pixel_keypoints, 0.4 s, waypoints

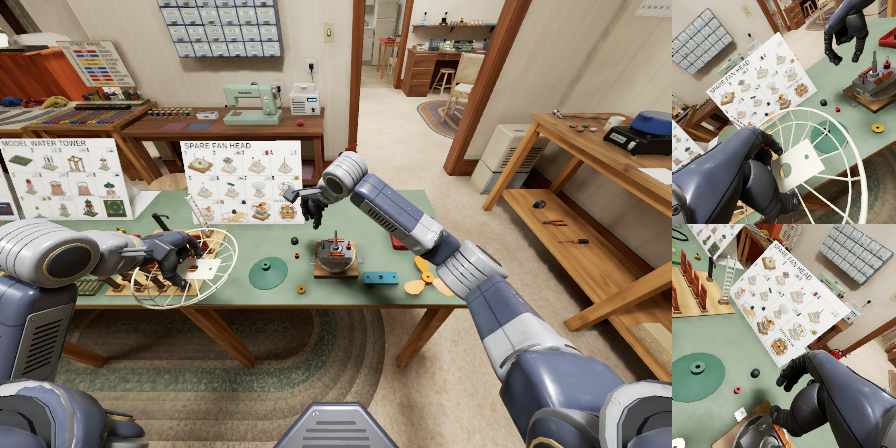R -66 -10 633, -8 73 68, -48 -62 61, 26, tips 15 26 124, 23 67 125, 6 67 125, -10 40 66, -21 39 59. L -314 100 489, 6 71 70, 0 70 -71, 33, tips 15 -14 124, 16 -79 125, 6 -45 63, -10 -42 56, -22 -42 51. Base. Head 0 45. Camera 609, 0 -71 -70

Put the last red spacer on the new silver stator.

R453456549464510551453496547t500499500i500499500m500500500r500500500l500500500 L323511499353578511360556489t501486498i501515498m500500500r500500501l500500500 B500500500 E499500
